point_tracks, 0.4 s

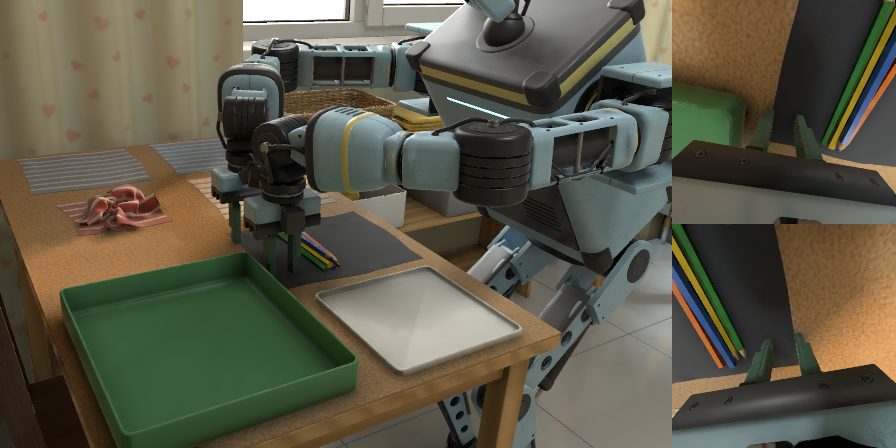R -156 18 1176, -5 92 39, -86 17 -49, 30. L -87 70 1068, -4 92 40, 85 -17 49, 28. Base. Camera 506, 5 -92 -40
0: (245.7, 168.2, 1.129)
1: (259.1, 230.7, 1.188)
2: (232.8, 235.6, 1.164)
10: (281.7, 196.5, 1.021)
11: (294.2, 263.5, 1.080)
12: (267.1, 269.7, 1.056)
base: (0.000, 0.000, 0.000)

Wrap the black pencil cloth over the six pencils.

0: (245.6, 171.2, 1.131)
1: (259.1, 233.4, 1.190)
2: (232.8, 238.4, 1.166)
10: (281.4, 198.6, 1.022)
11: (294.2, 265.4, 1.081)
12: (267.1, 271.7, 1.058)
